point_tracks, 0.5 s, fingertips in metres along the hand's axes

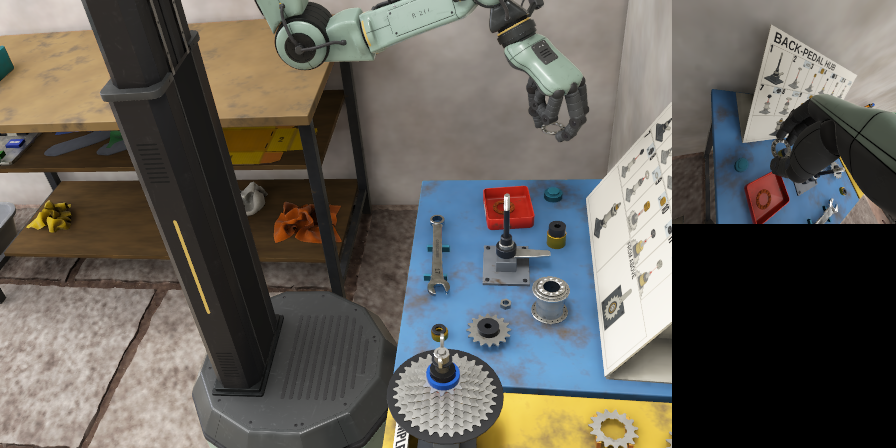R 383 -176 1225, 13 76 63, 61 44 -66, 33, tips 19 31 148, 31 83 150, 8 83 150, -14 52 68. Base. Camera 1679, -14 -77 -62
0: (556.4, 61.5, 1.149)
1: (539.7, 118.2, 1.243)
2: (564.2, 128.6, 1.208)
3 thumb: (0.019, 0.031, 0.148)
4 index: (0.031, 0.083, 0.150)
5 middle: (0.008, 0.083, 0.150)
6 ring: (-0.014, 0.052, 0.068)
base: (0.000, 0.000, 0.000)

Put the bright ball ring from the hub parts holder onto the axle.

0: (528.3, 86.4, 1.069)
1: (514.5, 147.6, 1.156)
2: (535.2, 154.6, 1.134)
3 thumb: (0.020, 0.040, 0.146)
4 index: (0.030, 0.078, 0.149)
5 middle: (0.008, 0.079, 0.148)
